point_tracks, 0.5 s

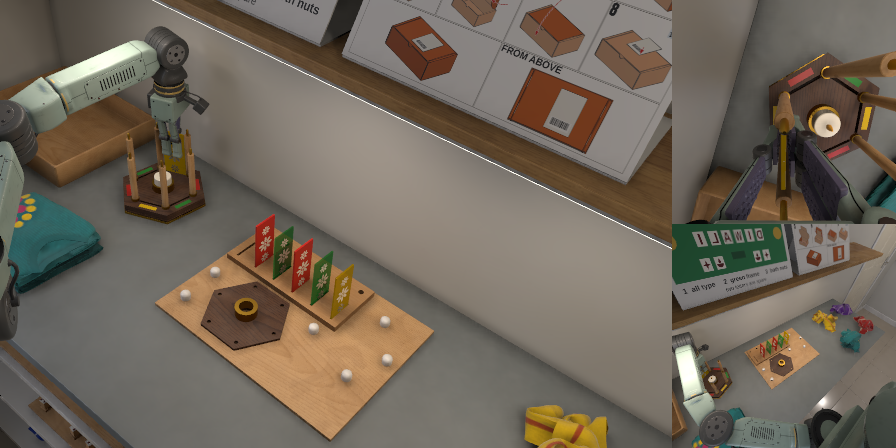R -367 -174 1563, -9 75 66, -26 62 -74, 8. Base. Camera 1025, 9 -75 -66
0: (169.6, 100.2, 1.485)
1: (175.7, 142.8, 1.574)
2: (170.3, 149.4, 1.553)
base: (0.000, 0.000, 0.000)

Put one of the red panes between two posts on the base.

0: (168.1, 82.3, 1.456)
1: (174.6, 126.6, 1.545)
2: (168.9, 133.3, 1.524)
